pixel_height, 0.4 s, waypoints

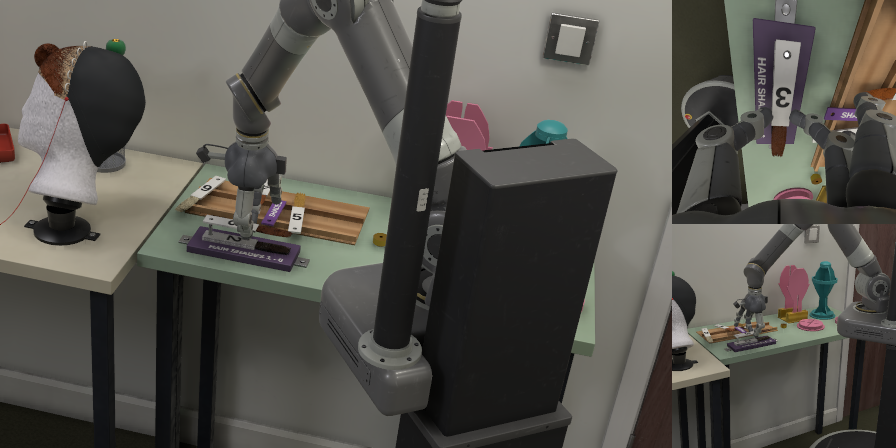R -73 989 1736, 2 100 9, 17 -9 98, 21, tips 0 -27 176, 30 99 175, 0 17 178, -30 99 175. Base. Camera 1059, 5 49 87, 100 -9 0

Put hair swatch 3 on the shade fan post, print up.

R249221066500500500485t500507498i500500500m500489496r500500500 B500500500
